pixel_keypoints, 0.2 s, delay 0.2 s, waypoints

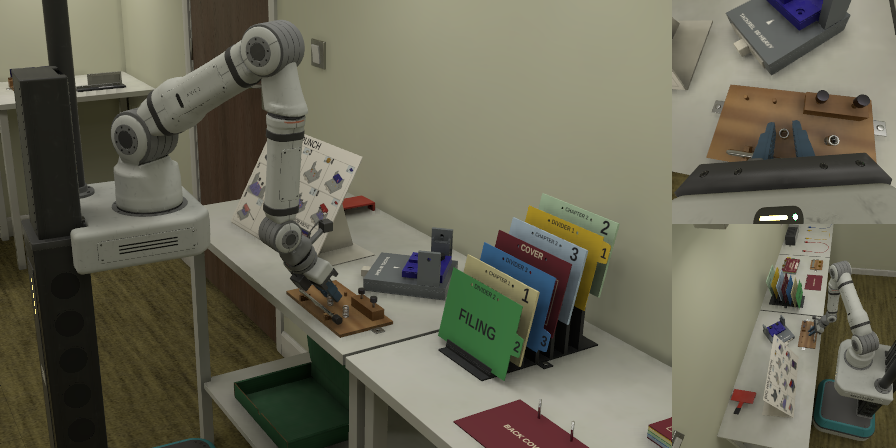R -11 152 1968, 46 60 66, 67 26 -70, 24. Base. Camera 850, 0 -94 -34

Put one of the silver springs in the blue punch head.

R468556500490599498499605503 B500500500
